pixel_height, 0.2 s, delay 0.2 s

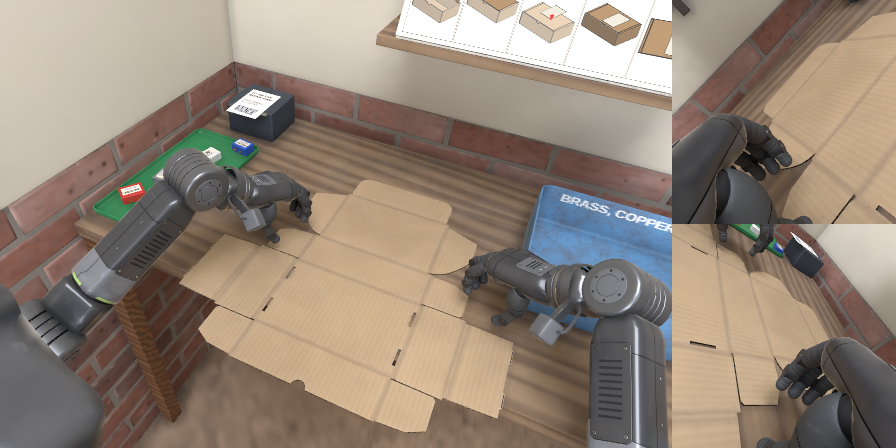R 256 574 457, -13 97 20, -53 -24 81, 46, tips 15 16 125, 21 77 125, 4 78 125, -12 78 122, -28 80 109. L -59 574 618, 17 97 16, -72 24 -65, 49, tips 16 -14 125, 21 -77 125, 4 -78 125, -12 -78 122, -27 -80 109. Base. Camera 614, 3 68 74, 100 -4 0

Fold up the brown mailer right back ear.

R487288064498495498501t499499499i500499500m500499500r500500500l500501500 L300222065500525506536t499519500i500478500m500479500r500479500l500484497 B500500500
